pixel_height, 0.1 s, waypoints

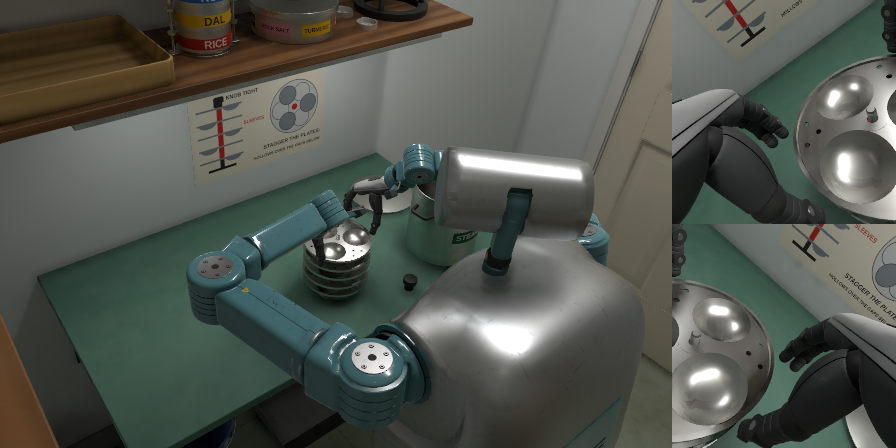R 116 891 1148, -11 99 -13, -73 1 68, 72, tips 23 5 125, 21 92 126, 4 92 125. L -12 889 1026, 11 99 9, 65 -1 -76, 76, tips 15 -1 124, 21 -92 126, 4 -92 125. Base. Camera 1042, 4 62 78, 100 -6 0

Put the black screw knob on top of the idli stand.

R362220148500500500498t493501499i500495500m500494501 L306250153500501500495t500496500i500502500m500501500 B500499500
